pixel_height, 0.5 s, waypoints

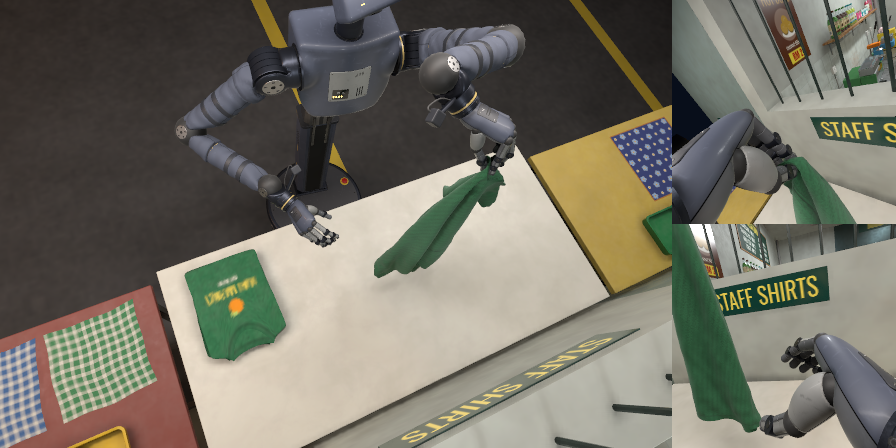R 116 1203 445, 85 52 -9, 17 -42 -89, 74, tips 15 2 124, 21 91 125, 4 91 125, -13 91 121, -28 93 108. L 397 723 410, 30 88 -38, -85 42 30, 0, tips 14 -35 125, 22 -50 126, 2 -49 126, -13 -47 122, -27 -49 109. Base. Camera 1584, 10 93 35, 99 -11 0

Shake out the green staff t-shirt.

R330226381500500500499t500500500m500500500r500500500l500500500 L490166862500500500500t505463481i496522489m503512494r500500500l500500500 B500500500
